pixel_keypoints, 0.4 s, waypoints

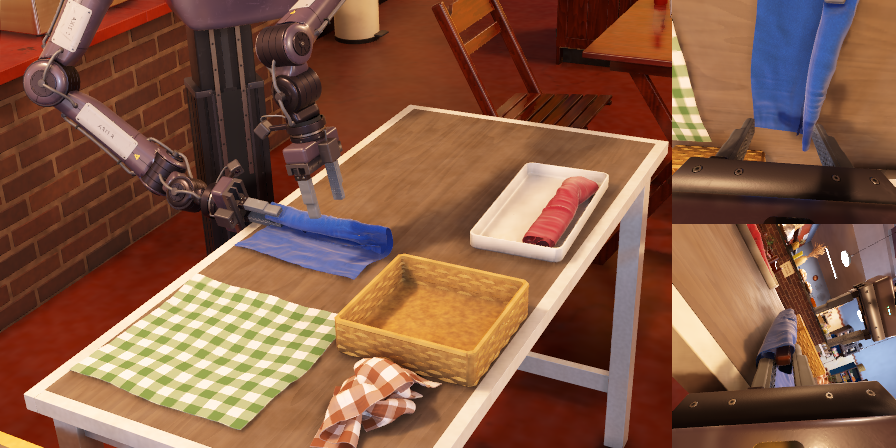R -112 -15 1981, 87 21 -45, -21 -67 -71, 18. L -17 -39 1844, 24 91 34, 50 -42 76, 72. Base. Camera 905, -6 -89 -45

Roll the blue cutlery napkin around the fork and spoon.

R386471498440495497434484498 L473370500502450500476482500
